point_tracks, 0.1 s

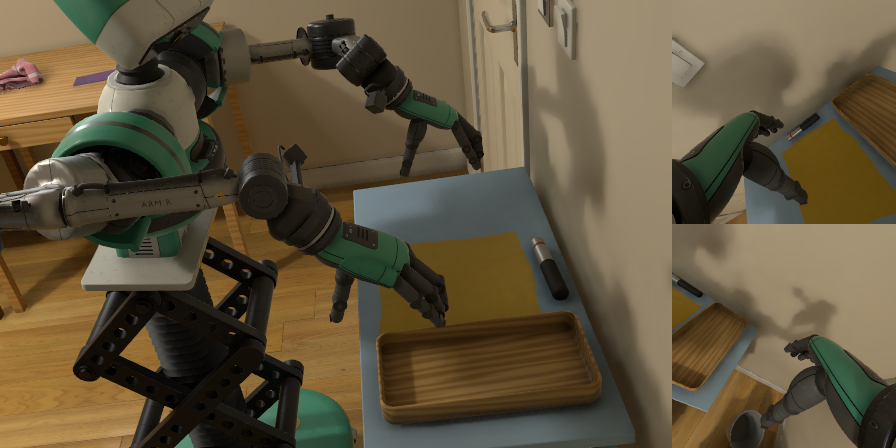R 59 100 898, 16 82 56, 99 -11 -12, 96, tips 15 -12 123, 21 106 124, 4 106 125, -13 107 122, -28 104 102. L 173 -97 1271, 16 82 55, -99 11 12, 96, tips 15 12 123, 21 -106 124, 4 -106 125, -13 -107 122, -28 -104 102. Base. Camera 1673, -16 -82 -55
0: (371.8, 224.5, 0.832)
1: (336.1, 312.6, 0.905)
2: (434.8, 303.5, 0.891)
3: (0.015, -0.012, 0.123)
4: (0.021, 0.106, 0.124)
5: (0.004, 0.106, 0.125)
6: (-0.013, 0.107, 0.122)
7: (-0.028, 0.104, 0.102)
10: (432.9, 98.8, 1.205)
11: (404.4, 168.6, 1.278)
12: (474.6, 160.3, 1.264)
13: (0.015, 0.012, 0.123)
14: (0.021, -0.106, 0.124)
15: (0.004, -0.106, 0.125)
16: (-0.013, -0.107, 0.122)
17: (-0.028, -0.104, 0.102)
base: (0.000, 0.000, 0.000)

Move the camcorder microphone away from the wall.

0: (380.3, 241.0, 0.851)
1: (340.8, 324.1, 0.925)
2: (437.6, 318.1, 0.914)
10: (432.8, 98.8, 1.205)
11: (404.4, 168.7, 1.278)
12: (474.6, 160.3, 1.264)
